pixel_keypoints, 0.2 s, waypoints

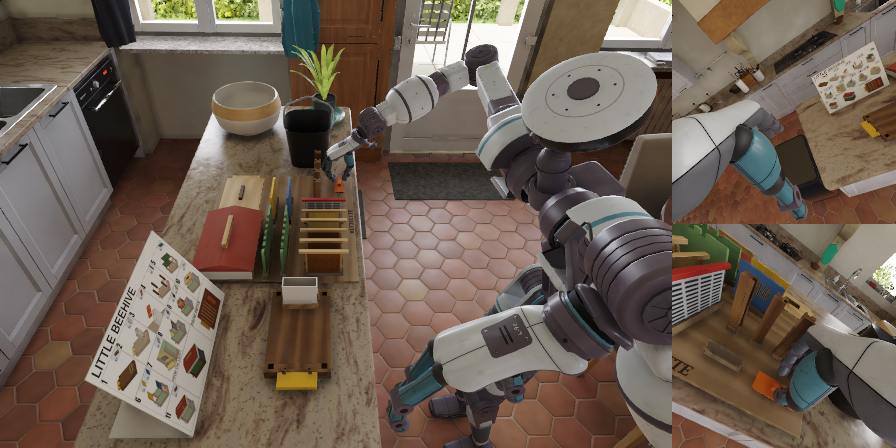R 11 -184 1684, -2 75 66, -100 0 -2, 22, tips 22 37 153, 30 79 154, 6 80 154. L 145 208 514, -2 75 66, 99 -8 11, 119, tips 21 14 152, 30 -130 154, 6 -130 154. Base. Camera 1986, 2 -75 -66

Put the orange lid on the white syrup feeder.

R502391503506431503498431503t500506500i500496500m500495500 L644674500 B500500500
